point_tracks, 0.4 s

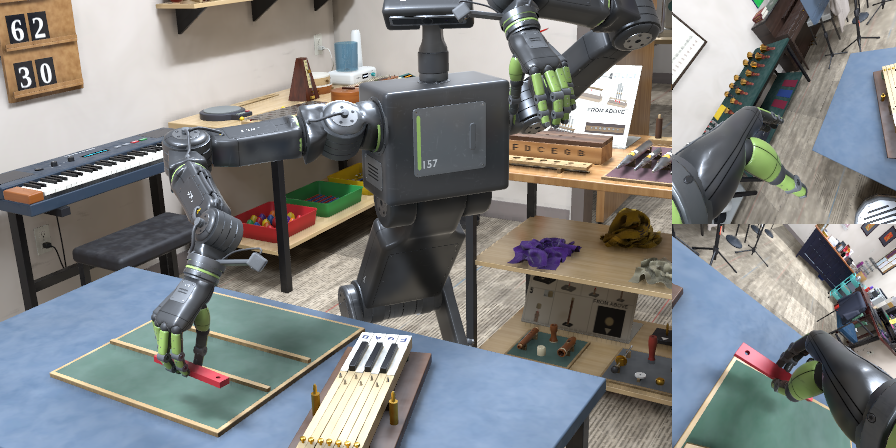R -240 228 1418, 3 94 33, -60 28 -75, 17, tips 16 30 125, 21 61 126, 5 62 125, -10 40 66, -22 39 60. L 329 -186 1465, 5 95 32, -30 -29 91, 96, tips 15 12 123, 21 -106 124, 4 -106 125, -13 -107 122, -28 -104 102. Base. Camera 1556, -5 -95 -32
0: (182.1, 295.5, 1.379)
1: (196.5, 358.3, 1.432)
2: (180.1, 367.4, 1.405)
3: (0.016, 0.030, 0.125)
4: (0.021, 0.061, 0.126)
5: (0.005, 0.062, 0.125)
6: (-0.010, 0.040, 0.066)
7: (-0.022, 0.039, 0.060)
10: (531.0, 41.0, 1.427)
11: (512.9, 107.3, 1.518)
12: (547.9, 119.1, 1.413)
13: (0.015, 0.012, 0.123)
14: (0.021, -0.106, 0.124)
15: (0.004, -0.106, 0.125)
16: (-0.013, -0.107, 0.122)
17: (-0.028, -0.104, 0.102)
base: (0.000, 0.000, 0.000)

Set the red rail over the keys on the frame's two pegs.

0: (192.4, 293.1, 1.373)
1: (204.1, 357.9, 1.421)
2: (194.8, 363.5, 1.404)
3: (0.017, 0.046, 0.120)
4: (0.020, 0.051, 0.123)
5: (0.004, 0.056, 0.123)
10: (531.0, 41.0, 1.427)
11: (512.8, 107.3, 1.518)
12: (547.8, 119.2, 1.413)
